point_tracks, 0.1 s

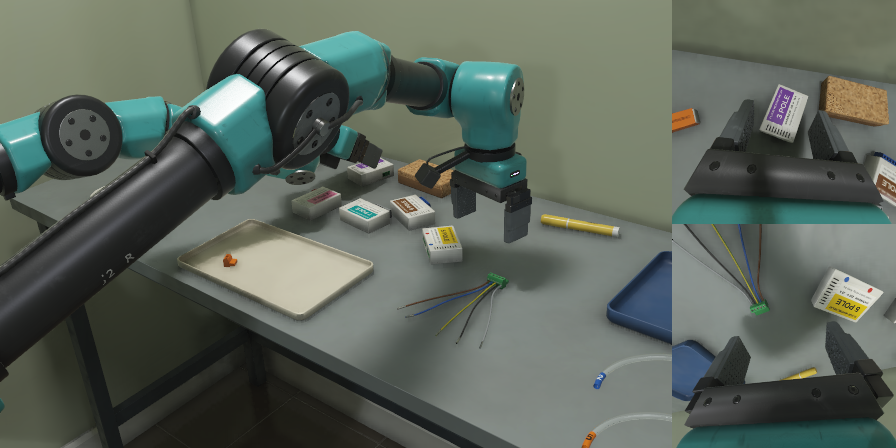R 222 -7 1132, 9 88 46, -56 -34 76, 94. L 42 -134 1463, 60 22 76, 71 27 -64, 68. Camera 1405, -8 -88 -46
0: (488.5, 141.1, 1.077)
1: (517.2, 231.8, 1.088)
2: (461.3, 205.7, 1.175)
10: (317.7, 131.7, 1.371)
11: (375.0, 156.8, 1.434)
12: (340.5, 146.7, 1.491)

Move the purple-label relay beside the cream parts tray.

0: (488.5, 141.1, 1.077)
1: (517.2, 231.7, 1.088)
2: (461.3, 205.7, 1.175)
10: (317.9, 134.1, 1.373)
11: (375.1, 159.0, 1.436)
12: (340.7, 148.9, 1.493)
